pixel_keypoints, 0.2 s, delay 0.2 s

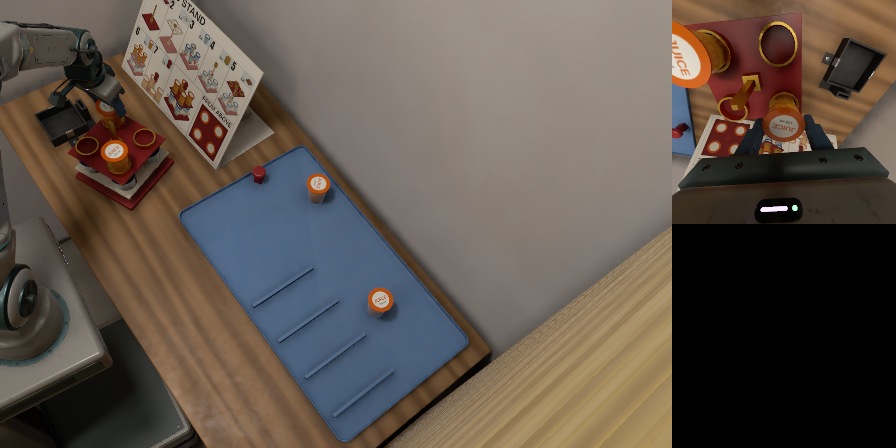R -517 -271 1384, -3 32 95, -86 -48 14, 56. Base. Camera 1330, 12 -46 -88

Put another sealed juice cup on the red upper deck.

R256279500291336499258309501 B500500500
